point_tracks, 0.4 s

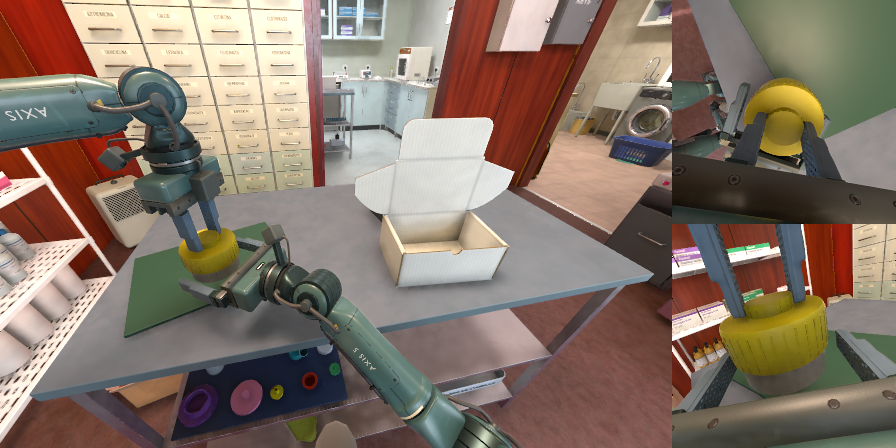R -220 69 447, -92 -18 34, 38 -53 76, 110. L -221 19 411, 0 83 56, 22 -55 81, 39. Base. Head 0 34. Camera 407, 0 -82 -57
0: (269.2, 277.7, 0.406)
1: (184.3, 286.7, 0.397)
2: (238.7, 240.3, 0.496)
10: (178.0, 166.1, 0.344)
11: (214.3, 224.7, 0.435)
12: (191.2, 245.3, 0.387)
base: (0.000, 0.000, 0.000)
head: (0.000, 0.600)

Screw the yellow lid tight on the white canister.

0: (269.0, 277.7, 0.406)
1: (194.2, 278.1, 0.412)
2: (231.7, 246.1, 0.481)
10: (177.9, 165.6, 0.343)
11: (207.3, 230.6, 0.419)
12: (199.2, 237.8, 0.402)
